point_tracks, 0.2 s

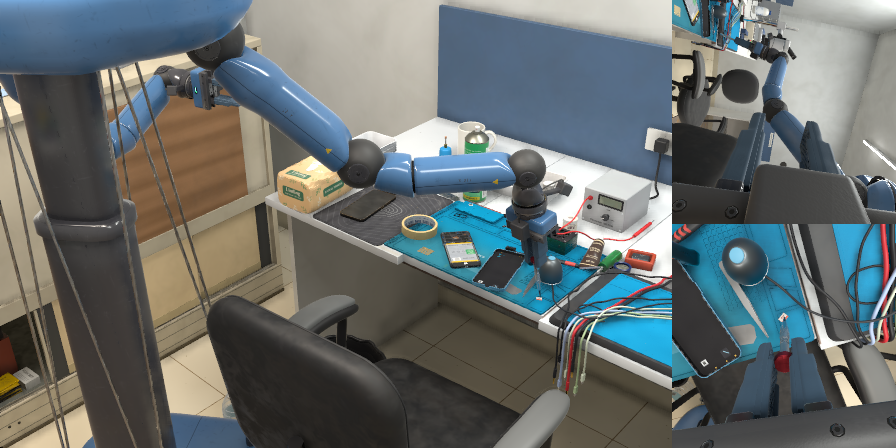R 415 69 1697, 22 79 58, 62 34 -71, 16. L -241 -317 1981, 85 22 -47, -4 -87 -49, 35. Base. Camera 1774, -4 -87 -49
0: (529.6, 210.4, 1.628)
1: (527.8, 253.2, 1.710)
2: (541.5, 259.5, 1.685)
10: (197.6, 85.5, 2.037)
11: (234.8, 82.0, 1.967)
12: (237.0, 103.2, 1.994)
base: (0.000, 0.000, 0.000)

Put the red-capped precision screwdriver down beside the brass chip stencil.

0: (540.7, 207.2, 1.628)
1: (536.0, 252.7, 1.704)
2: (546.6, 257.0, 1.687)
10: (197.4, 85.5, 2.037)
11: (234.6, 81.9, 1.967)
12: (236.8, 103.2, 1.994)
